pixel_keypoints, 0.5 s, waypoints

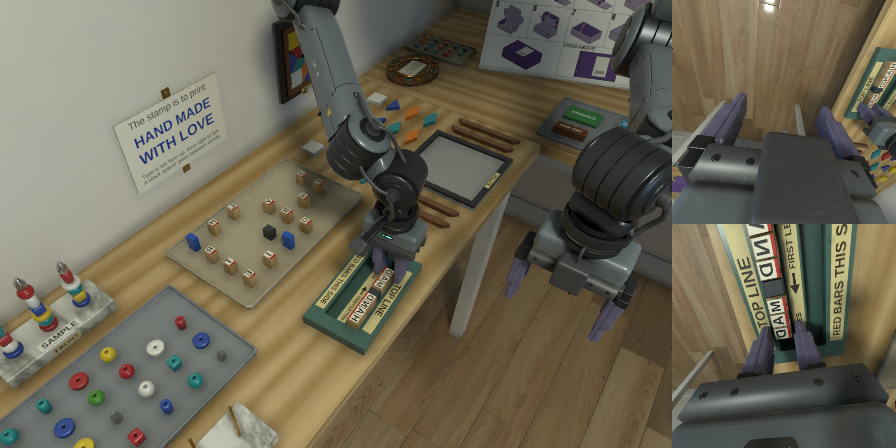R 95 80 887, 0 70 71, -84 -38 38, 30. L 268 100 615, 1 70 71, -80 -43 43, 94. Base. Camera 725, -1 -70 -71

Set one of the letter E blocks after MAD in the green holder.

R556478478563563478539543482 L751519500 B499500500
